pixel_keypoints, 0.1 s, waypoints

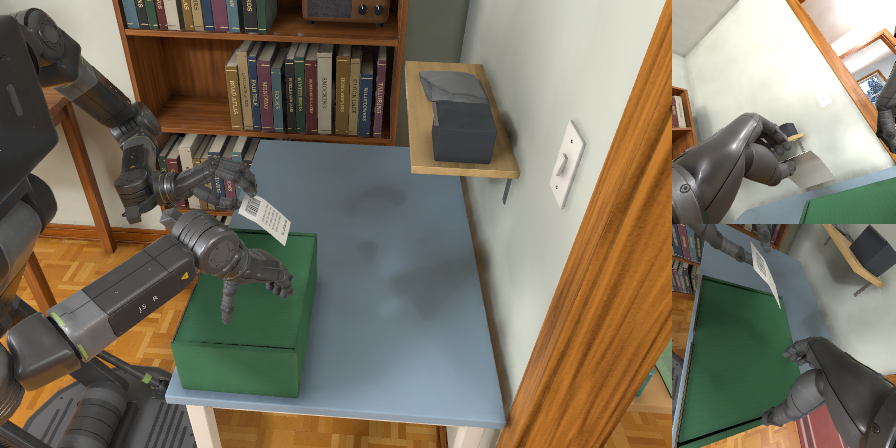R -146 130 919, -12 80 59, 64 -40 66, 90, tips 15 -5 124, 21 99 125, 4 100 126, -13 100 122, -28 99 105. L -173 -51 1036, 88 43 19, -47 75 47, 16, tips 15 -31 125, 21 -63 125, 4 -62 125, -13 -63 121, -27 -65 109. Base. Camera 1623, 1 -78 -62

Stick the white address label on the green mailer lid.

R415530501389637499438588502t500500500i500500500m500500500r500500500l500500500 L351438482405493484415468481t500500500i500499500m500500500r500500500l500500500 B501501500
